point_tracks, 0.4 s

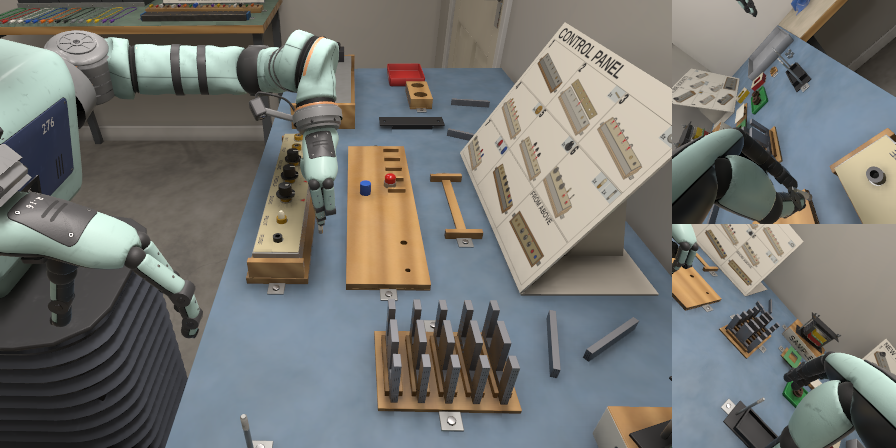R -159 69 353, 1 81 59, 100 0 -2, 81, tips 13 -10 103, 18 89 104, 3 90 105. L -22 -12 645, 3 81 59, -21 -57 80, 0, tips 12 -30 104, 13 -47 105, 5 -37 60. Base. Camera 457, -1 -81 -59
0: (69.9, 177.4, 0.282)
1: (58.6, 314.1, 0.354)
2: (190.6, 314.8, 0.352)
3: (0.013, -0.010, 0.103)
4: (0.018, 0.089, 0.104)
5: (0.003, 0.090, 0.105)
10: (314.2, 134.1, 0.575)
11: (318.0, 210.1, 0.653)
12: (320.6, 218.1, 0.637)
13: (0.012, -0.030, 0.104)
14: (0.013, -0.047, 0.105)
15: (0.005, -0.037, 0.060)
base: (0.000, 0.000, 0.000)

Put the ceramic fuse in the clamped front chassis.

0: (70.3, 177.4, 0.282)
1: (58.8, 314.3, 0.353)
2: (190.7, 315.1, 0.352)
10: (265.9, 136.1, 0.584)
11: (274.6, 210.7, 0.663)
12: (275.2, 218.7, 0.647)
13: (0.012, -0.031, 0.103)
14: (0.014, -0.045, 0.104)
